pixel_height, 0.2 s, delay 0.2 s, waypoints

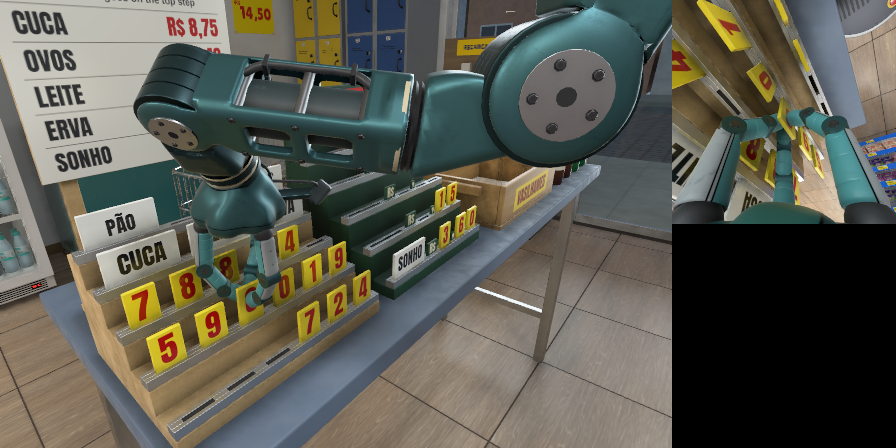R -116 254 411, -6 100 5, -22 3 -97, 0, tips 0 -6 148, 11 6 150, -5 3 148. Camera 354, -1 38 92, 100 3 0

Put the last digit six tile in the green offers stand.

R247243160500500499530t500521484i465480468m529484473
